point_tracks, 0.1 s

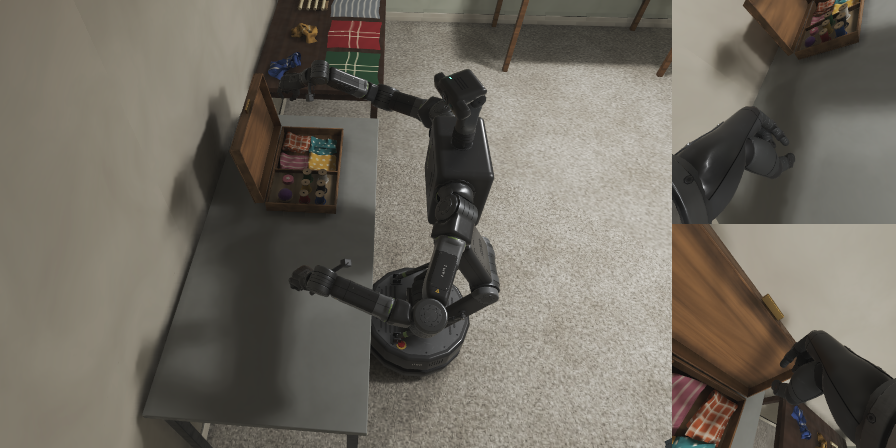R -201 -518 1911, -19 29 94, -97 -20 -14, 12, tips 15 27 124, 15 66 125, 6 43 74, -10 40 66, -21 40 59. L -87 208 1506, 2 62 78, 61 61 -50, 5, tips 15 -32 124, 16 -61 125, 7 -44 74, -9 -41 66, -21 -39 60. Base. Camera 2336, -2 -62 -78
0: (288.8, 79.5, 1.798)
1: (289.7, 97.3, 1.913)
2: (282.0, 95.4, 1.909)
3: (0.015, 0.027, 0.124)
4: (0.015, 0.066, 0.125)
5: (0.006, 0.043, 0.074)
6: (-0.010, 0.040, 0.066)
7: (-0.021, 0.040, 0.059)
10: (305.4, 267.3, 1.412)
11: (310.3, 290.4, 1.500)
12: (305.7, 285.0, 1.512)
13: (0.015, -0.032, 0.124)
14: (0.016, -0.061, 0.125)
15: (0.007, -0.044, 0.074)
16: (-0.009, -0.041, 0.066)
17: (-0.021, -0.039, 0.060)
base: (0.000, 0.000, 0.000)

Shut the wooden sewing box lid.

0: (282.9, 80.7, 1.776)
1: (283.7, 96.9, 1.893)
2: (275.9, 94.8, 1.888)
3: (0.015, 0.028, 0.124)
5: (0.006, 0.043, 0.075)
10: (305.6, 267.3, 1.412)
11: (310.4, 290.4, 1.500)
12: (305.7, 285.0, 1.512)
14: (0.016, -0.062, 0.125)
